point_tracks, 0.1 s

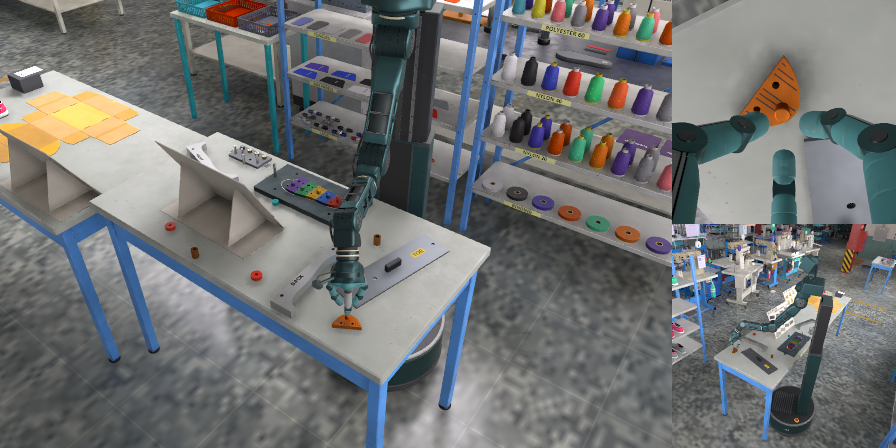R 31 219 1554, 1 78 62, -1 -62 78, 27, tips 0 -22 152, 19 11 152, -19 11 152. Base. Camera 1204, -1 -78 -62
0: (346.6, 270.8, 1.480)
1: (346.6, 309.3, 1.536)
2: (346.1, 296.7, 1.573)
3: (0.000, -0.022, 0.152)
4: (0.019, 0.011, 0.152)
5: (-0.019, 0.011, 0.152)
base: (0.000, 0.000, 0.000)

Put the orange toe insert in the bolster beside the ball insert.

0: (346.7, 277.9, 1.494)
1: (346.7, 315.8, 1.549)
2: (346.2, 303.1, 1.587)
